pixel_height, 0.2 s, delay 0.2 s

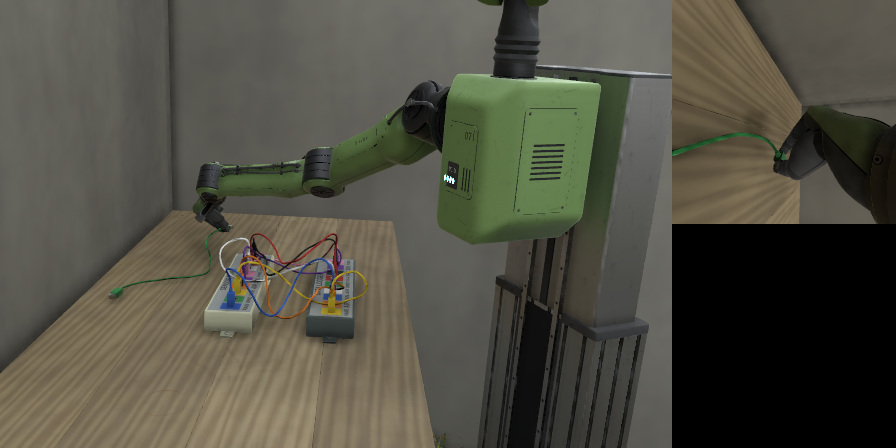R -275 490 1677, 42 74 52, -78 0 63, 4, tips 15 33 125, 15 60 126, 7 45 64, -10 42 57. Base. Camera 543, 1 27 96, 100 -4 0

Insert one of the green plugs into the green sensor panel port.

R219215086497526518496t502517494i503483494m500501500r500501499 B500500500
